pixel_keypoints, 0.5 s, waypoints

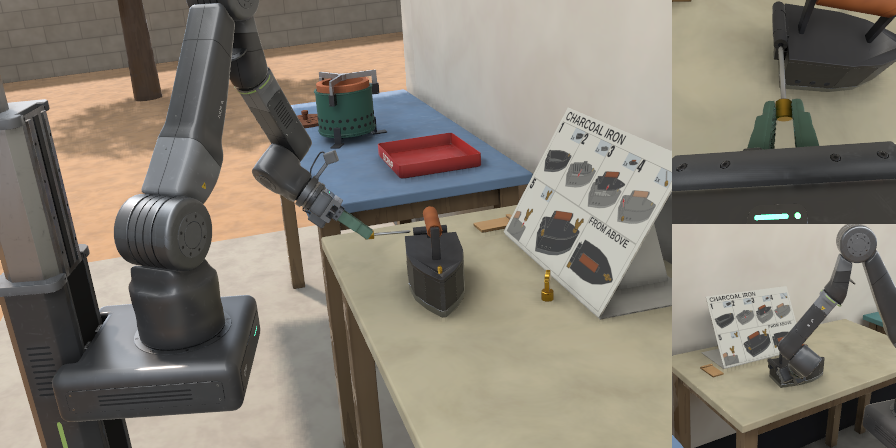R 61 16 1563, 82 57 2, -4 10 -99, 16. Camera 1469, -10 -93 -36

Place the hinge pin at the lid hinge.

R486459499535509494534511505
